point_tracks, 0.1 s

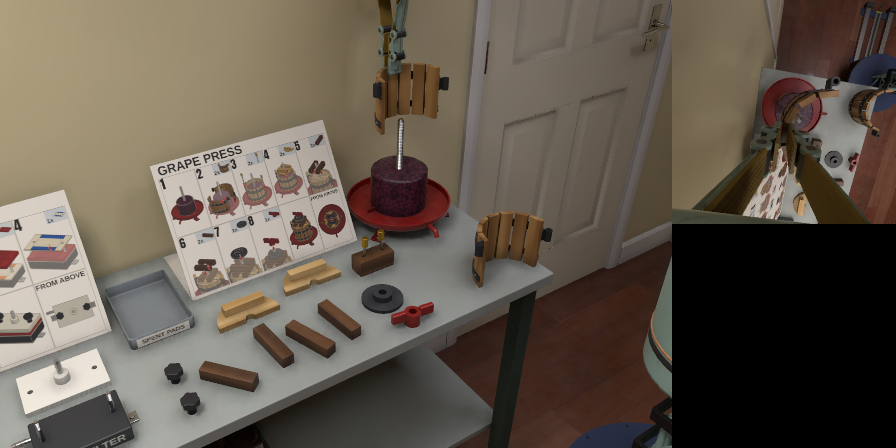R 127 -367 1518, 3 85 53, 54 43 -72, 9. Base. Camera 1680, -2 -84 -55
0: (391.5, 9.0, 1.455)
1: (386.9, 60.8, 1.529)
2: (394.6, 64.1, 1.508)
base: (0.000, 0.000, 0.000)

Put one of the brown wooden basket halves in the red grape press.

0: (385.6, 27.9, 1.495)
1: (382.0, 77.6, 1.568)
2: (387.0, 80.1, 1.554)
